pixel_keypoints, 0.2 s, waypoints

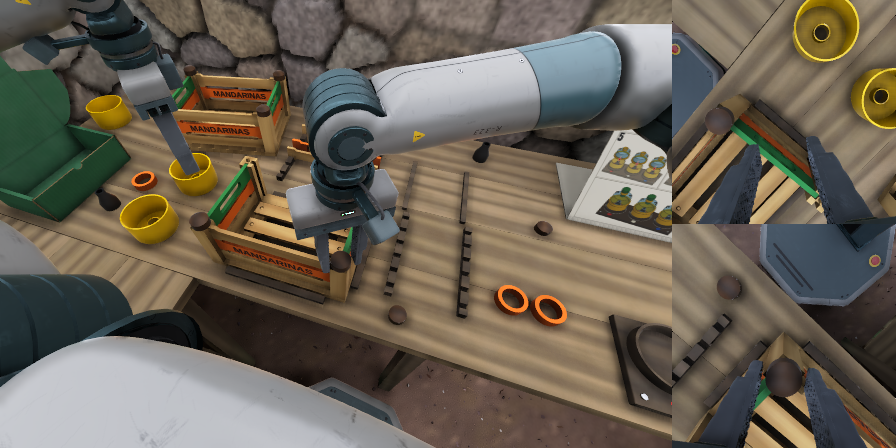R 7 58 476, 0 59 81, -96 23 -17, 42. L -267 -118 513, 0 59 81, -53 -69 50, 46. Base. Head 24 53. Camera 560, 0 -59 -81

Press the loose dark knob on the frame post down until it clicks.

R506479483522541487485555486 L315303500345384500355415500 B500500500
